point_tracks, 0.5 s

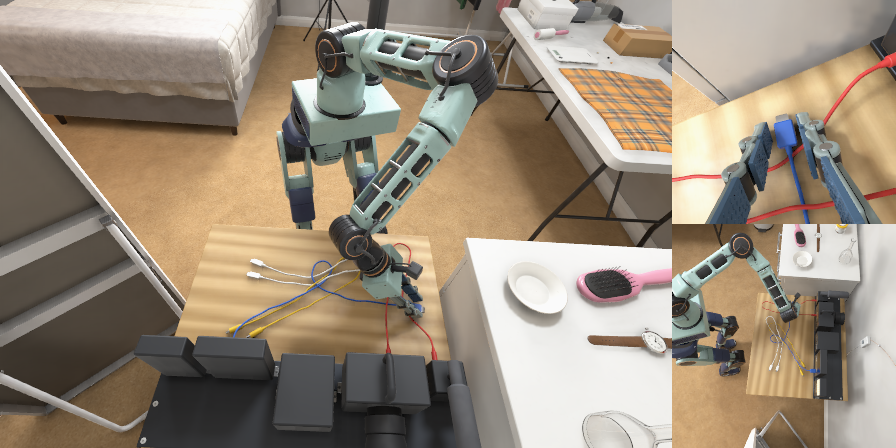R 186 189 760, 57 59 57, -18 77 -61, 30. Camera 735, 6 -61 -79
0: (389.4, 277.9, 0.691)
1: (413.6, 293.2, 0.775)
2: (413.0, 312.7, 0.744)

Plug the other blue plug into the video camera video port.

0: (386.1, 278.0, 0.695)
1: (410.5, 293.3, 0.779)
2: (409.8, 312.6, 0.748)
